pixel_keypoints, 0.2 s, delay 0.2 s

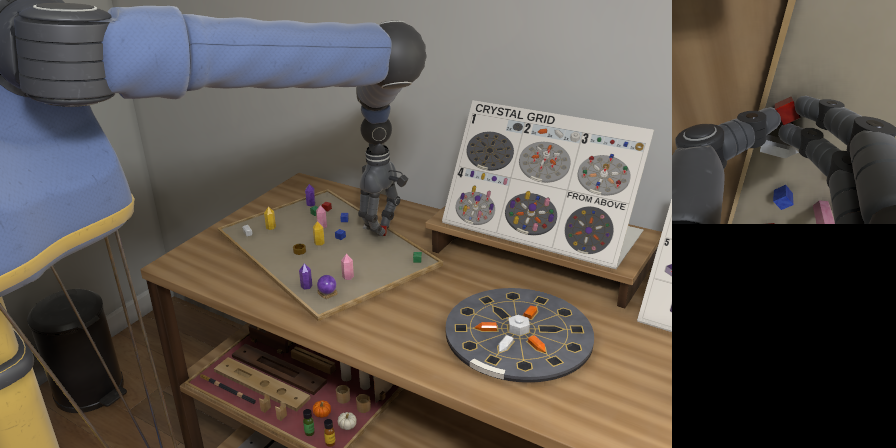R 118 -1 1931, 8 87 48, -68 40 -62, 5, tips 0 -15 176, 15 20 178, -15 6 176. Base. Camera 981, -7 -87 -48

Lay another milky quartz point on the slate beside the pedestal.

R540436496545496495540500498t500506498i500491497m500499500
